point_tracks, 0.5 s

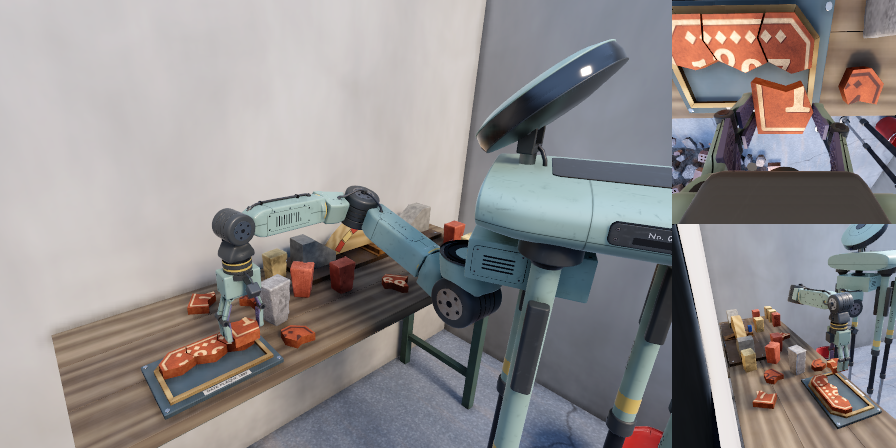R -215 235 916, 0 94 35, 79 -22 57, 70. Base. Camera 657, 1 -93 -36
0: (237.8, 278.6, 0.873)
1: (223.7, 331.7, 0.890)
2: (259.7, 317.5, 0.942)
base: (0.000, 0.000, 0.000)

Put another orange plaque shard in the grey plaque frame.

0: (180.1, 307.5, 0.814)
1: (167.9, 362.7, 0.833)
2: (204.9, 347.6, 0.881)
